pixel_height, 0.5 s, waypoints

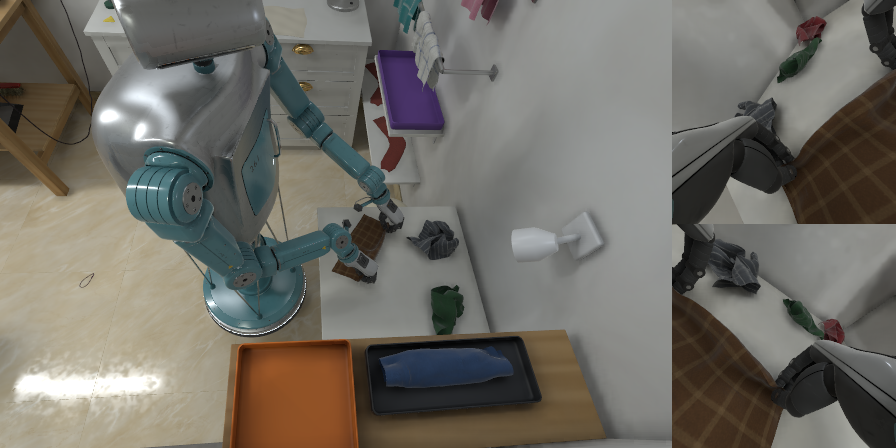R 167 1061 436, 0 100 0, 90 0 -44, 0, tips 16 42 122, 20 56 125, 4 56 124. L 263 1060 618, 0 100 0, -90 0 45, 0, tips 16 -42 122, 22 -54 125, 4 -54 124. Base. Camera 1079, 7 86 51, 100 -8 0

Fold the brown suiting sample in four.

R362273026t501511496i500491497m500496498 L387226026t501489496i499510496m500503499 B500500500
